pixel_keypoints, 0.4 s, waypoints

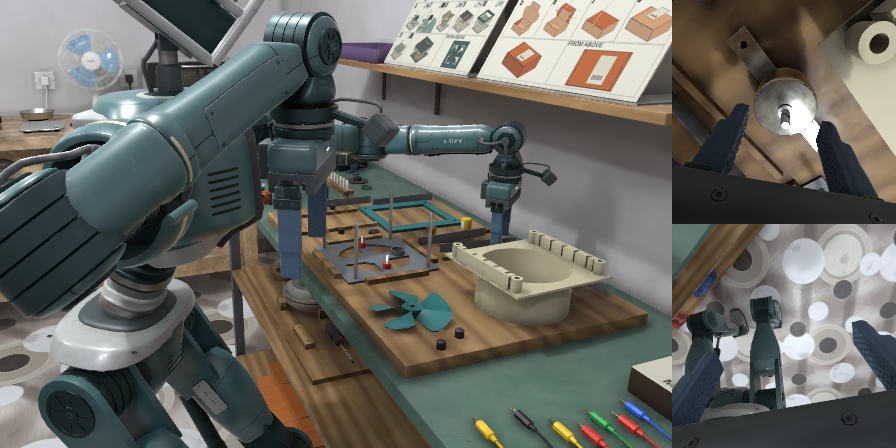R -33 23 648, 0 94 33, -18 32 -93, 110. L 347 23 1265, 0 94 34, -48 29 -83, 58. Base. Camera 1333, 1 -95 -33

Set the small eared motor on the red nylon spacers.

R467366500 L666465511655556504666533515 B500500500
